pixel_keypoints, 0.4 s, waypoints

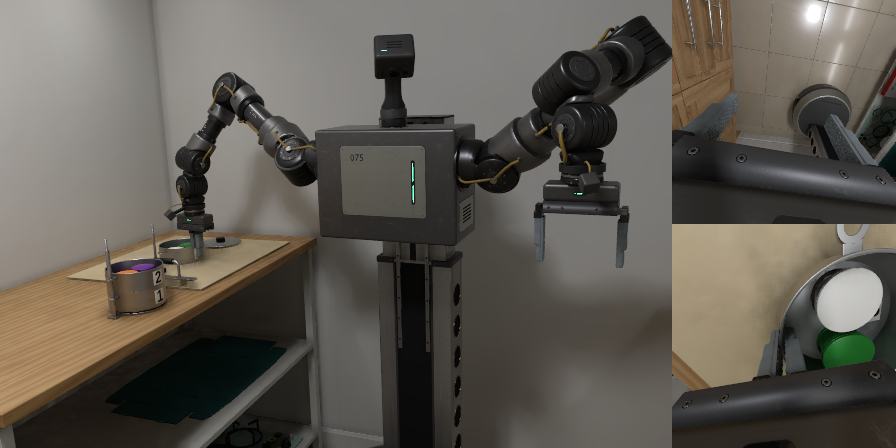R -426 87 1993, 4 98 21, -85 -7 52, 6. L 394 52 1047, 4 98 21, -89 -5 45, 110. Base. Camera 1368, -4 -98 -21

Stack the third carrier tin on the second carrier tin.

R359481498363538500360537497 L743437500 B500500500
